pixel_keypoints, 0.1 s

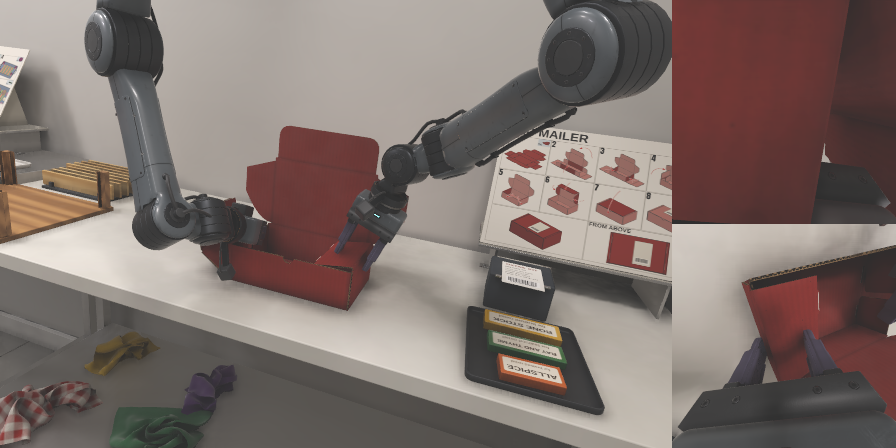R 36 60 862, -41 78 46, -84 -53 14, 53. L -166 17 952, 25 10 96, -94 -20 27, 2. Base. Camera 398, 11 -95 -31

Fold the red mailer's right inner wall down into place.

R533478494531562505500540509 L395506498419511497425514499 B500500500
